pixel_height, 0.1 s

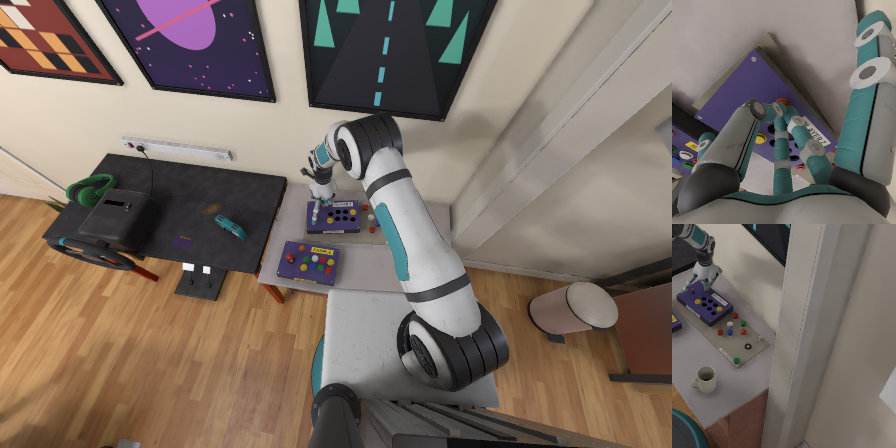R -45 899 601, 0 100 0, 100 0 -5, 0, tips 0 -9 146, 102 -33 138, 5 2 150, -7 4 148, -103 -33 137. Camera 969, 0 87 48, 100 0 0

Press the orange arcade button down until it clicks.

R332203074500500500530t500485500i510497493m509517497r492516500l490497492
